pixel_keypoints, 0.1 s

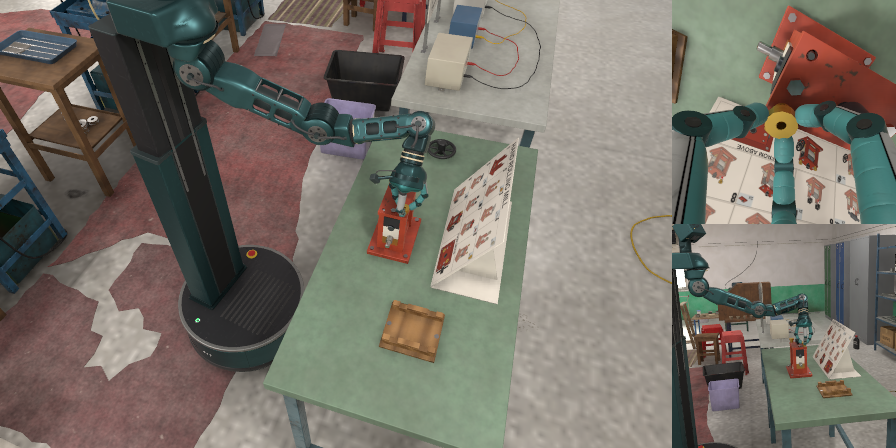R 193 -49 1408, 2 66 75, 39 -70 61, 25, tips 0 -24 151, 18 10 151, -16 9 151. Base. Camera 1233, -2 -66 -75

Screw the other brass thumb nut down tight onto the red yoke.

R570427499567480500567466498t500501500i500499499m502499499 B500500500
